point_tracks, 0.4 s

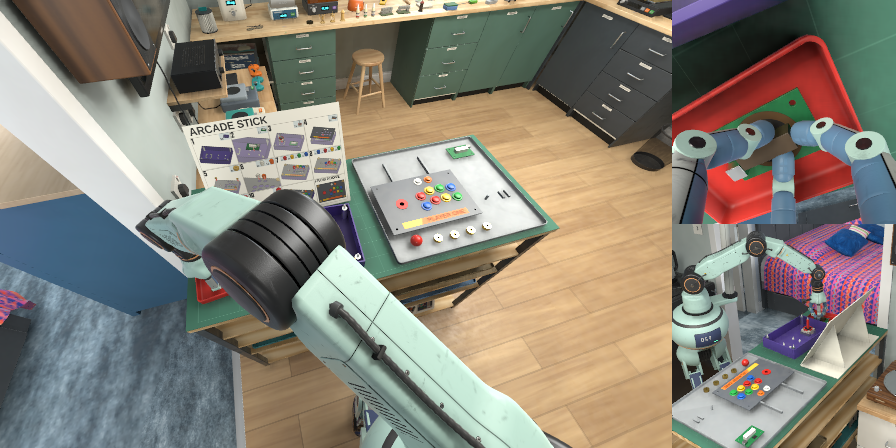R -313 139 693, 0 54 84, -62 66 -43, 16, tips 0 -17 146, 13 7 145, -14 7 145. Base. Camera 673, 0 -56 -83
0: (198.5, 255.4, 0.592)
1: (223.6, 269.9, 0.700)
2: (212.8, 279.9, 0.685)
3: (0.000, -0.017, 0.146)
4: (0.013, 0.007, 0.145)
5: (-0.014, 0.007, 0.145)
base: (0.000, 0.000, 0.000)

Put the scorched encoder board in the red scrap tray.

0: (198.6, 255.7, 0.592)
1: (225.0, 268.9, 0.703)
2: (211.6, 281.2, 0.684)
3: (0.000, -0.021, 0.146)
4: (0.016, 0.009, 0.145)
5: (-0.017, 0.009, 0.145)
